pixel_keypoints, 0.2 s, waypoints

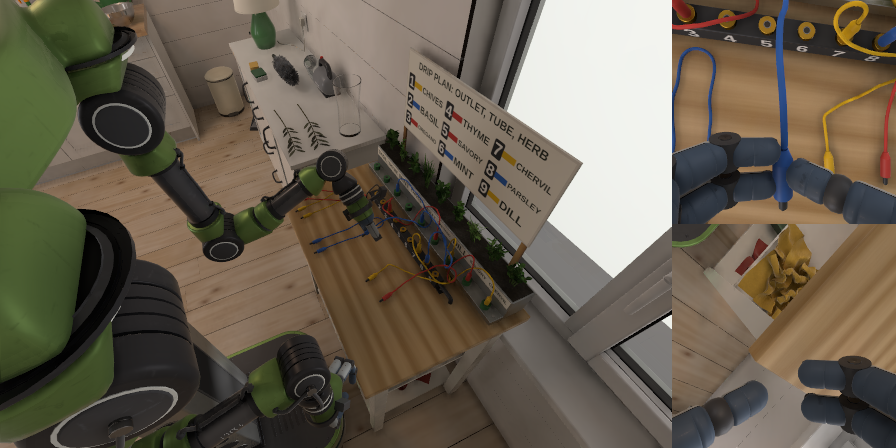R 26 354 703, 40 25 88, 16 -97 20, 18, tips 0 -18 129, 12 17 130, -12 17 131. L 101 20 912, 36 52 78, 41 66 -63, 3, tips 0 10 126, 12 -11 129, -12 -11 130. Base. Camera 1608, -9 -64 -77

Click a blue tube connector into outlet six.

R487759500t500500500i500500500m500499500 L532464496552500489551494483t500486491i500512493m500513492 B500500500
